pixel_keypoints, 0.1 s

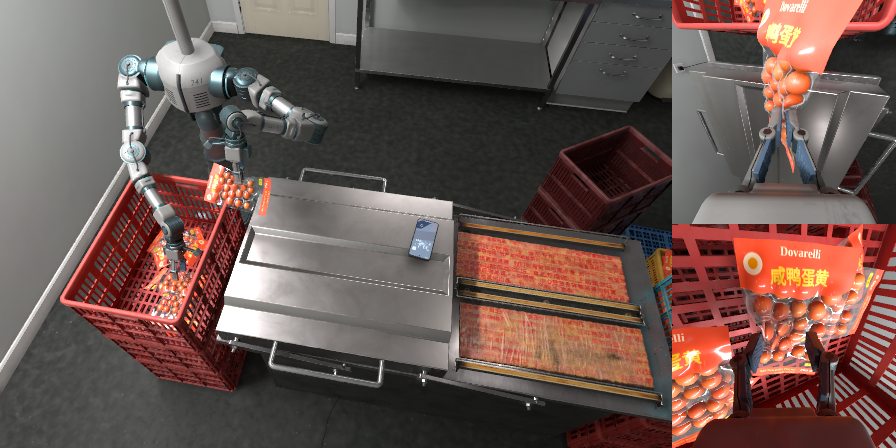R -639 198 1756, -7 86 51, -16 50 -85, 55. L -328 -153 1465, -5 80 60, 18 -59 79, 4. Base. Camera 2268, 0 -57 -82

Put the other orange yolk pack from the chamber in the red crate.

R340534499 L400384500404430497402432502 B500500500
